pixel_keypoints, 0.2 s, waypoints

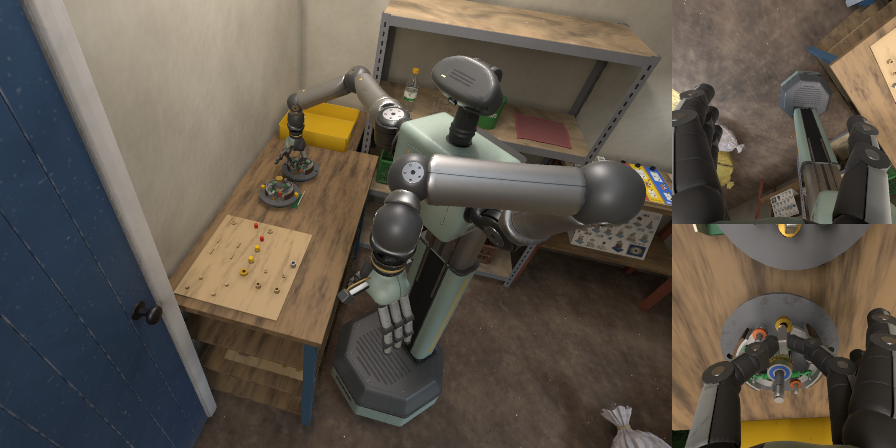R -191 -285 1765, -9 71 70, -97 -23 11, 5, tips 0 -13 144, 23 85 142, 0 9 146, -23 78 145. L 75 171 733, -8 71 70, -52 -63 58, 126, tips 0 76 145, 23 -74 147, 0 -74 147, -23 -74 147. Base. Camera 1135, 8 -71 -70

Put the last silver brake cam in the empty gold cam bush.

R459377502459410503457409502t500511495i500498501m500484493r500500500 L547572499517589500560674500 B500500500
